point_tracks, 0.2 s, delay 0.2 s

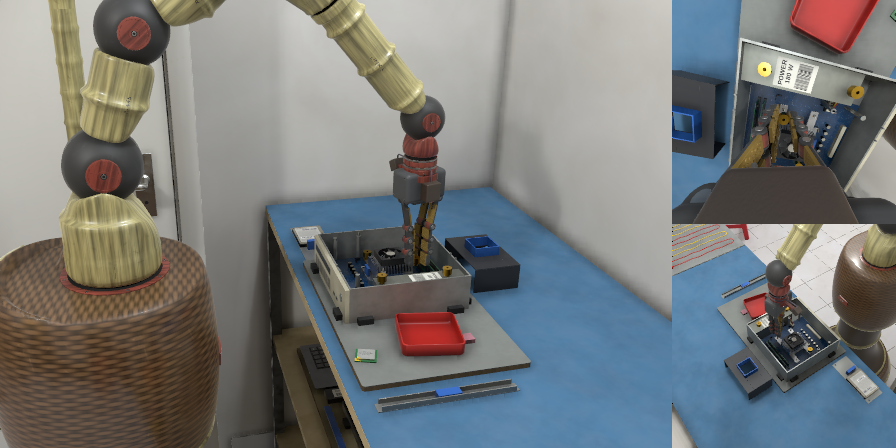R 158 60 1397, 0 92 39, -87 19 -46, 15. Camera 686, 1 -92 -39
0: (417.4, 196.8, 1.351)
1: (421.6, 251.5, 1.406)
2: (407.1, 255.2, 1.389)

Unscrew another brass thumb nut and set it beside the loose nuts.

0: (424.9, 189.6, 1.301)
1: (428.6, 247.5, 1.352)
2: (414.8, 249.5, 1.343)
